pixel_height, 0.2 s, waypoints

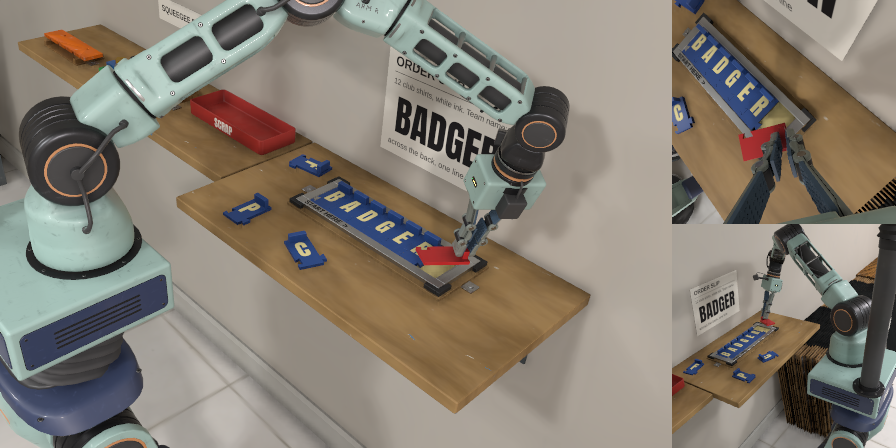R 250 679 958, -17 94 28, 97 10 24, 9. Base. Camera 752, 3 56 83, 100 -6 0

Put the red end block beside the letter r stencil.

R466237070501467501491 B500500500
